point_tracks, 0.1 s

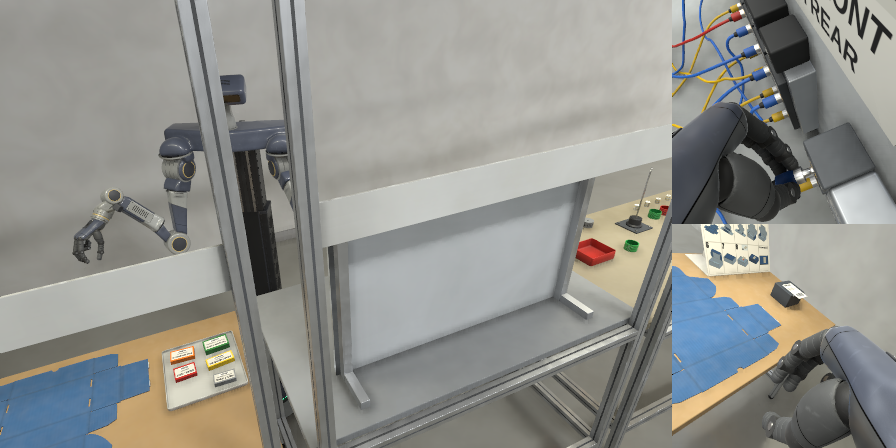R -871 122 1575, 11 98 16, -64 19 -74, 28, tips 15 25 124, 24 68 125, 6 68 125, -10 40 66, -21 39 59. L 182 221 1438, -3 100 8, -90 0 -43, 9, tips 12 -33 125, 20 -56 125, 5 -57 125, -10 -43 56, -22 -42 51. Base. Camera 1917, -5 -88 -48
0: (84.7, 224.3, 1.555)
1: (98.4, 255.5, 1.592)
2: (84.4, 258.8, 1.557)
3: (0.015, 0.025, 0.124)
4: (0.024, 0.068, 0.125)
5: (0.006, 0.068, 0.125)
6: (-0.010, 0.040, 0.066)
7: (-0.021, 0.039, 0.059)
10: (392.4, 254.2, 1.428)
11: (387.0, 290.9, 1.431)
12: (394.5, 290.3, 1.444)
13: (0.012, -0.033, 0.125)
14: (0.020, -0.056, 0.125)
15: (0.005, -0.057, 0.125)
16: (-0.010, -0.043, 0.056)
17: (-0.022, -0.042, 0.051)
base: (0.000, 0.000, 0.000)

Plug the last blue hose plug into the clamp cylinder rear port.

0: (84.6, 224.3, 1.555)
1: (98.3, 255.5, 1.592)
2: (84.4, 258.8, 1.557)
3: (0.015, 0.025, 0.125)
10: (392.8, 253.3, 1.424)
11: (388.6, 290.0, 1.429)
12: (393.8, 289.6, 1.437)
13: (0.017, -0.060, 0.115)
14: (0.020, -0.039, 0.118)
15: (0.005, -0.048, 0.121)
17: (-0.021, -0.042, 0.051)
